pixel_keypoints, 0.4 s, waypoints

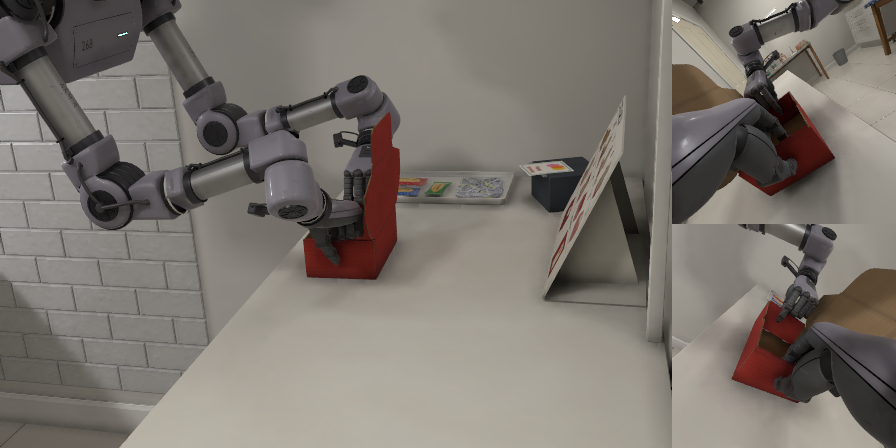R 1 51 1469, 20 82 54, 42 -57 71, 0, tips 15 39 124, 21 53 125, 5 44 63, -12 43 55, -28 40 51. L 41 -16 1625, 0 100 3, 27 -3 96, 6, tips 16 -30 123, 22 -59 124, 5 -43 71, -11 -41 63, -27 -38 57. Base. Camera 588, -8 -94 -34

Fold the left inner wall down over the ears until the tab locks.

R484461503496554503501544503t503517493i498477489m500500500r500499501l500500501 L521392503522486502519487506t501490499i499512497m500500499r500500499l500500499 B500500500
